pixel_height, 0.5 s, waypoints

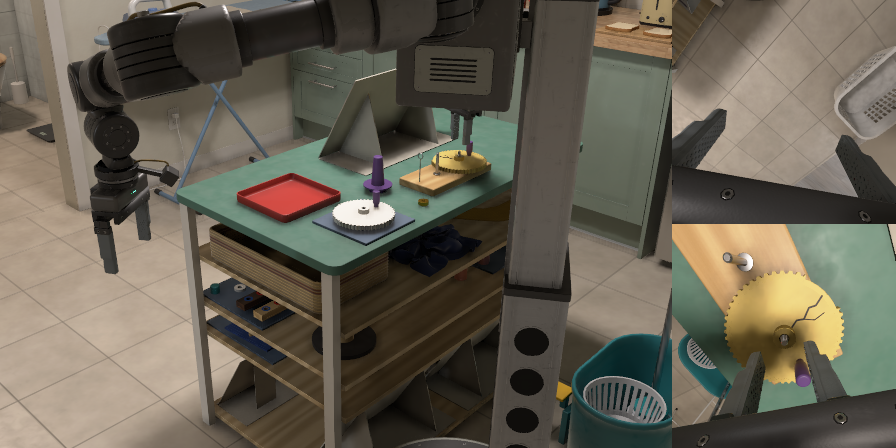R 334 740 2051, 0 100 0, -49 0 87, 40. L -354 612 1166, 0 100 0, -23 0 -97, 110. Base. Camera 846, 0 44 90, 100 1 0

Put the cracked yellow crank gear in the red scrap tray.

R458154053500500500500 L127248234 B500500500
